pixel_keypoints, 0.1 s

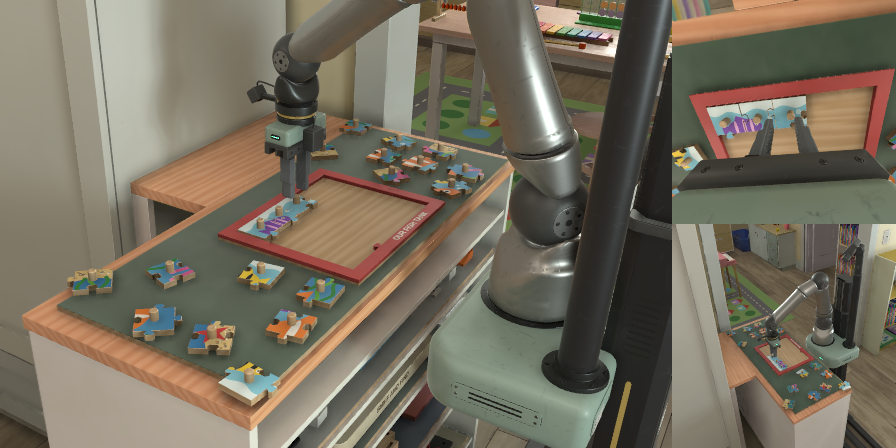R -69 -64 1371, -3 89 46, 54 -37 75, 30. Base. Camera 643, 3 -89 -46

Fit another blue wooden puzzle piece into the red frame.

R458346471448456472465441473 B500500500
